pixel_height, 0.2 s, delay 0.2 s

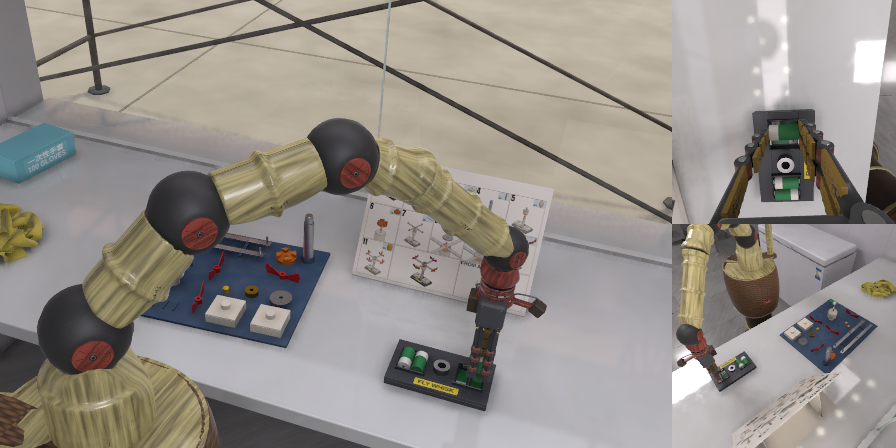R 336 1019 1060, 1 100 1, -33 1 -94, 48. Base. Camera 1094, 2 55 83, 100 -4 0

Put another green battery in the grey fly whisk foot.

R480362070500500500492 B500500500
